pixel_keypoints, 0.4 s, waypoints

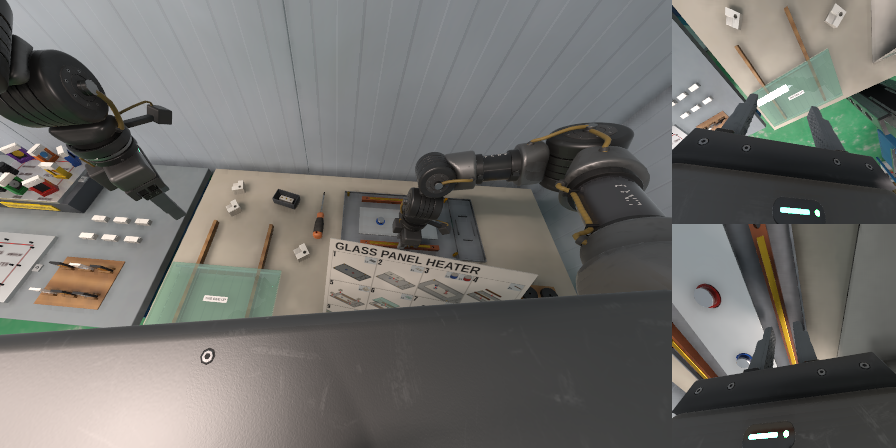R 209 55 720, 0 50 87, -9 86 -49, 26. L -324 -47 433, 0 49 87, 67 65 -37, 70. Base. Camera 1550, 0 -49 -87

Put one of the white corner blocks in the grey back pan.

R556483470549498485545530464 L280391500 B500500500
